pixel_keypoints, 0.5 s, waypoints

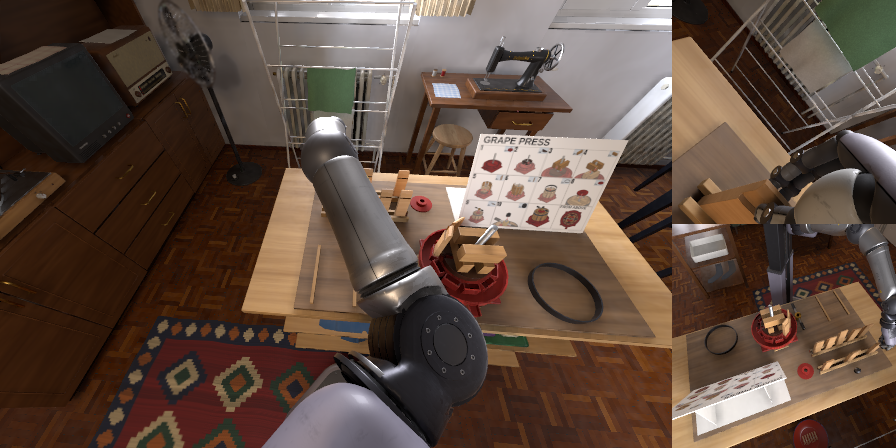R -13 -192 824, -1 71 70, 8 -70 71, 5, tips 13 30 104, 20 47 105, 6 48 105, -8 30 53. Base. Head -46 53. Camera 683, 0 -60 -80

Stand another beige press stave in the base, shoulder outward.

R495352462495407469496404461t501513495i499493497m499494497r500500500 B500500501 E502500
